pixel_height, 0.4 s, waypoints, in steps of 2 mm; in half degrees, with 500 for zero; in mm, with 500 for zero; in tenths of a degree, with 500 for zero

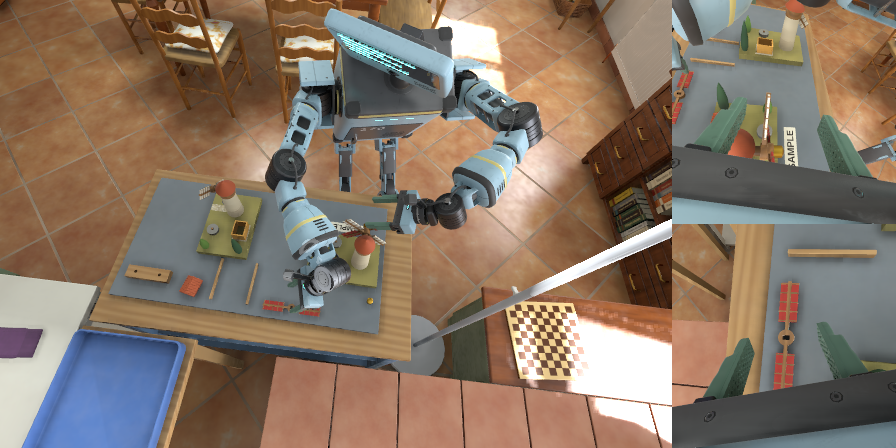R -87 957 238, -53 85 -7, -14 0 99, 66. L 139 796 441, -83 50 24, 28 0 96, 74. Base. Camera 1862, 4 89 45, 100 -4 0

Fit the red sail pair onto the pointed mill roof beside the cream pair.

R293304423500498500500 L373211533500500500500 B500500500
